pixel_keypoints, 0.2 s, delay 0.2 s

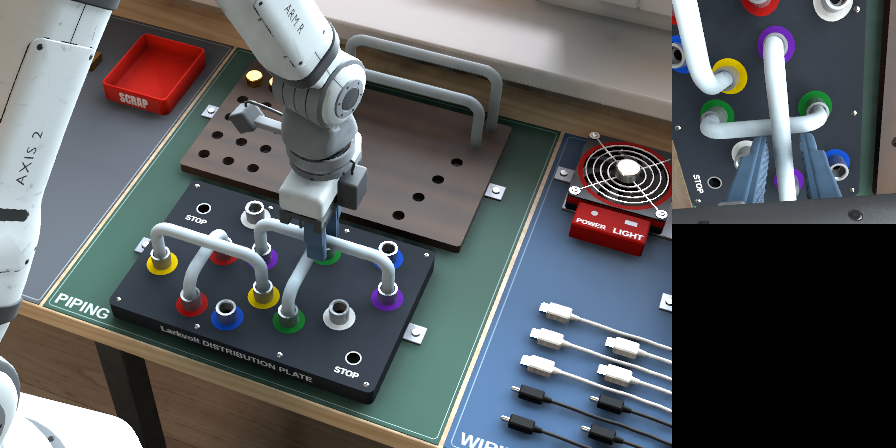R -14 16 1143, 1 67 74, 38 -69 62, 25. Camera 939, -1 -67 -74

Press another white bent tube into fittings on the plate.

R483397494477536495493493495
